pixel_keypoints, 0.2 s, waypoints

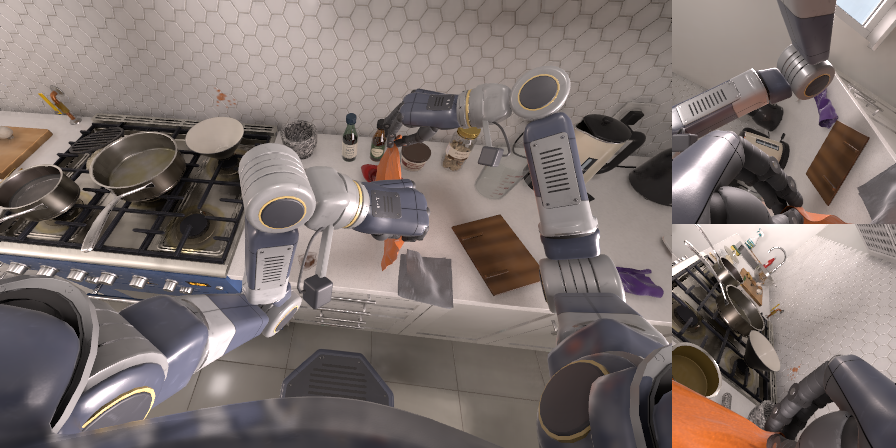R 124 -173 532, -29 20 94, -90 -38 -20, 0, tips 15 41 123, 23 53 125, 6 52 124, -10 43 56, -22 41 51. L 105 14 415, 26 22 94, -96 9 25, 0, tips 17 -41 123, 23 -55 125, 8 -48 125, -10 -43 56, -22 -42 51. Base. Head 6 57. Camera 1095, 0 -54 -84

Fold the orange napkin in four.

R597327509564383507556376507t502517493i498490496m499493497r500500500l500500500 L566494499561520499573518499t501481492i498510496m497510495r500500500l500500500 B500500500
